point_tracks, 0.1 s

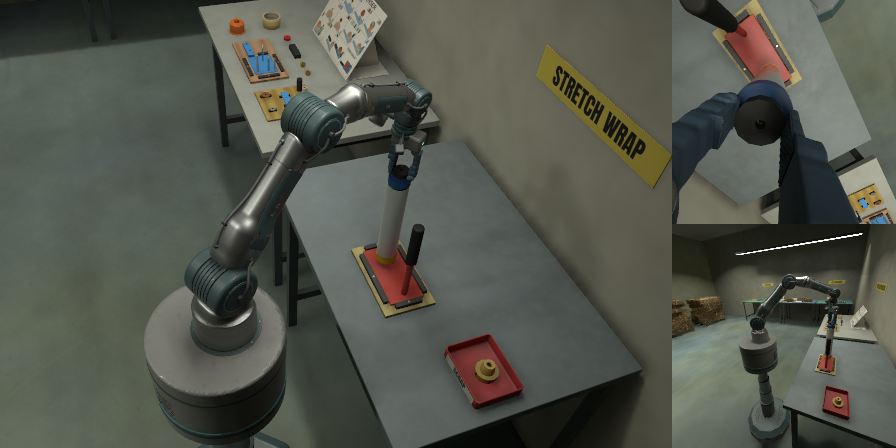R 166 -160 1753, -12 66 74, -86 -44 25, 46. Base. Camera 1551, 6 -69 -72
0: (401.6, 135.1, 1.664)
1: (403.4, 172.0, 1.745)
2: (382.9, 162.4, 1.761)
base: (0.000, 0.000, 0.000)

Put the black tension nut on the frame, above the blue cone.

0: (403.5, 134.9, 1.668)
1: (401.1, 172.3, 1.746)
2: (390.3, 159.4, 1.775)
